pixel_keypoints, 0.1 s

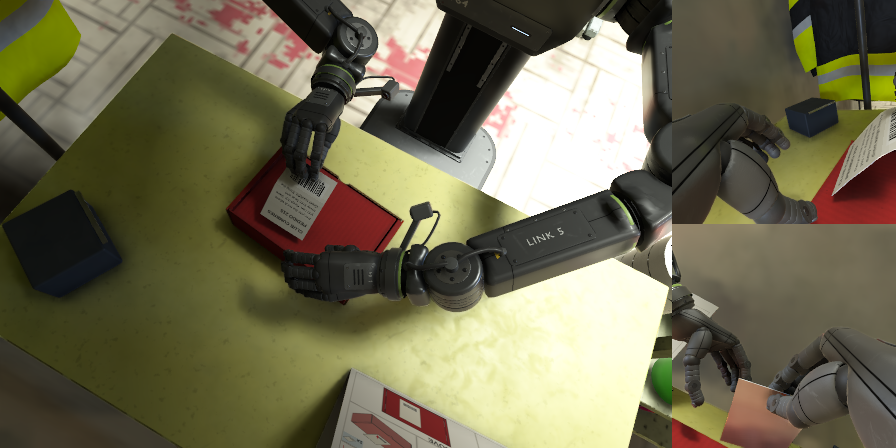R -33 -72 612, -19 94 29, -32 22 -92, 0, tips 13 34 104, 18 43 105, 3 46 105, -11 49 102, -23 42 92. L -36 42 615, -53 -13 83, 84 -14 52, 52, tips 13 -6 104, 18 -72 105, 3 -71 106, -10 -73 102, -23 -74 92. Base. Camera 730, 8 -34 -94

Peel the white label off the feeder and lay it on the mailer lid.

R492291500478421500473424500t501504499i500495498m500499499r500500500l500500500 L523571500496536502449550498t500500500m500500500r500501500l500500500 B500500500
